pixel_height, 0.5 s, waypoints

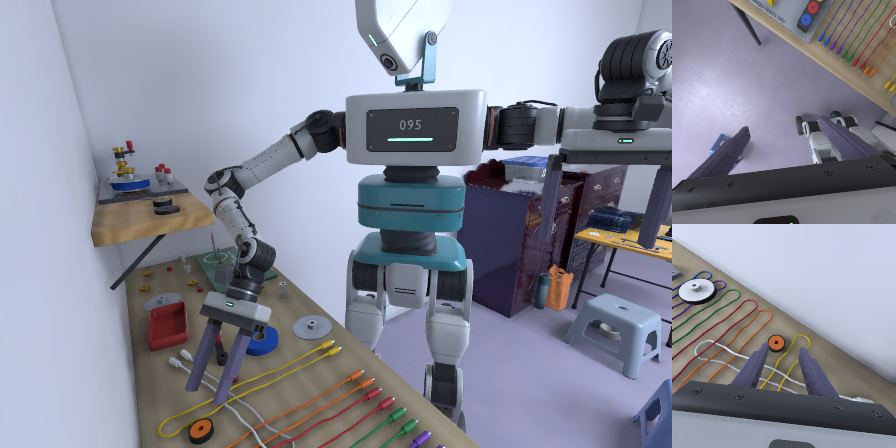R -246 461 458, -29 75 -59, -90 0 44, 56. L 412 197 490, 0 100 0, -96 0 28, 128. Base. Camera 515, -1 32 95, 100 3 0

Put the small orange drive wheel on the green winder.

R203407044498508500500 L593235318 B500500500
